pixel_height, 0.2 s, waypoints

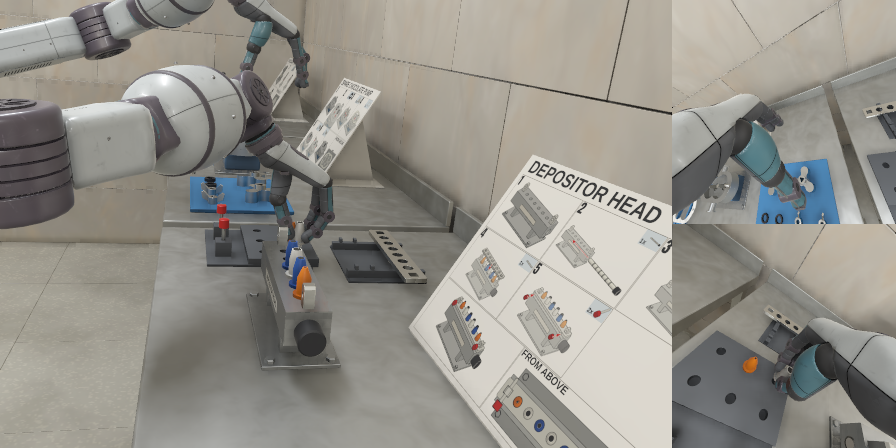R -37 341 1057, 0 100 1, 97 0 22, 8, tips 22 44 153, 34 71 154, 9 72 155. L -125 101 1351, 0 100 0, -85 0 -53, 119, tips 21 13 152, 30 -130 154, 6 -130 154. Camera 399, 3 29 96, 100 -9 0

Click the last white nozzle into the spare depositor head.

R298213092500500500492t501512496i499494498m499494497 L272077298
